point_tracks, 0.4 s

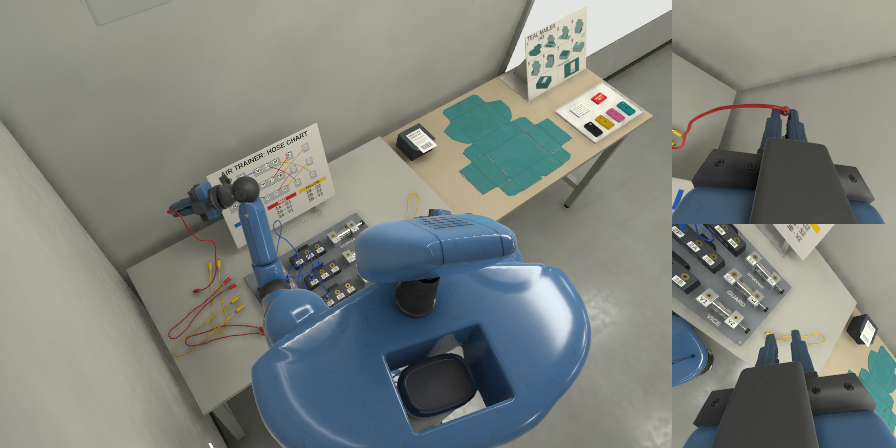R 268 2 1582, -50 -2 87, 12 -99 4, 22. L -450 -41 1372, -93 23 30, -34 -84 -42, 12. Base. Camera 1586, 4 -53 -85
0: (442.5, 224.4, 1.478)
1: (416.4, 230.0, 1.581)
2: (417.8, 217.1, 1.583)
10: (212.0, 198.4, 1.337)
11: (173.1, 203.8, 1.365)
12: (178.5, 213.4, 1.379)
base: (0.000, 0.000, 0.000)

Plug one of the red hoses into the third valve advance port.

0: (442.6, 224.5, 1.478)
1: (416.5, 230.0, 1.581)
2: (417.9, 217.2, 1.583)
10: (243.9, 207.9, 1.383)
11: (208.7, 210.5, 1.427)
12: (210.9, 216.8, 1.433)
